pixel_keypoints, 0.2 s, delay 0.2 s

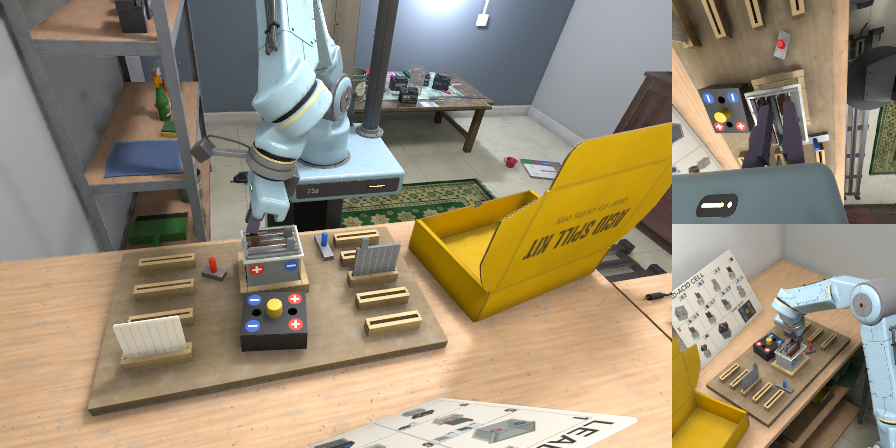R -128 -10 585, -38 77 52, -25 -62 74, 13. Camera 513, 8 -77 -63

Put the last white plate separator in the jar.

R407396383383519389383497395
